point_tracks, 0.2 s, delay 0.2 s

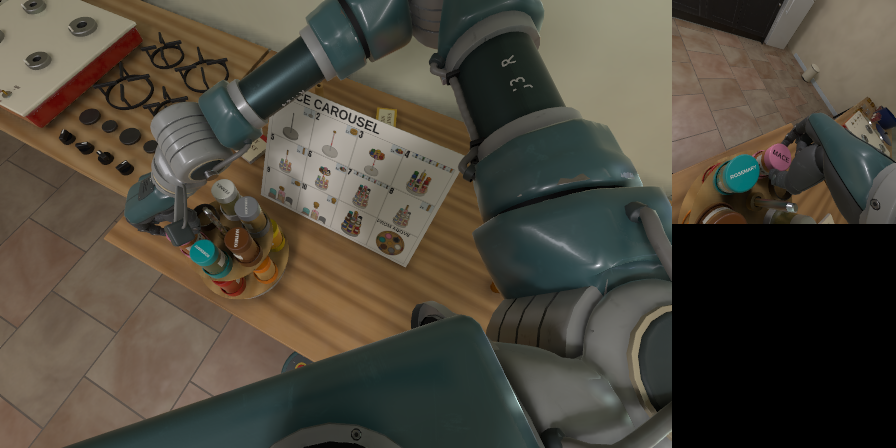R -271 10 529, -1 41 91, -99 10 -6, 23, tips 16 20 124, 15 70 125, 7 45 63, -10 43 56, -22 42 51. Base. Head -17 66. Camera 731, 0 -41 -91
0: (135.7, 194.1, 0.419)
1: (189.1, 227.5, 0.530)
2: (163.2, 230.0, 0.527)
3: (0.016, 0.020, 0.124)
4: (0.015, 0.070, 0.125)
5: (0.007, 0.045, 0.063)
6: (-0.010, 0.043, 0.056)
7: (-0.022, 0.042, 0.051)
base: (0.000, 0.000, 0.000)
head: (-0.302, 1.149)

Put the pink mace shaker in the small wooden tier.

0: (135.3, 193.9, 0.419)
1: (190.9, 227.2, 0.530)
2: (160.8, 230.1, 0.527)
3: (0.015, 0.014, 0.124)
4: (0.015, 0.077, 0.125)
5: (0.007, 0.045, 0.064)
6: (-0.011, 0.043, 0.056)
head: (-0.299, 1.149)
